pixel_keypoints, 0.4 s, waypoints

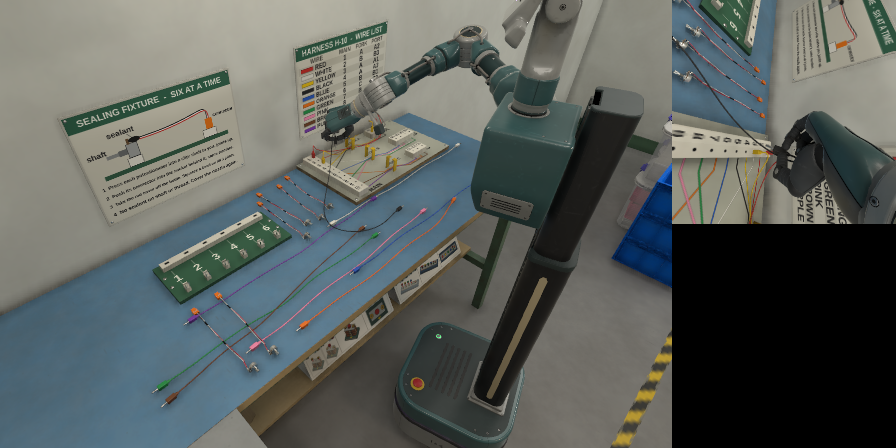R -5 -271 1330, -15 36 92, -97 14 -22, 0, tips 19 36 107, 19 56 109, 7 45 62, -10 44 55, -23 42 51. Base. Camera 1608, -1 -76 -65

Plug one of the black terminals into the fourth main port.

R509360523496378521491380518t502513492i503486491m500500500r499500500l501501499 B500500500
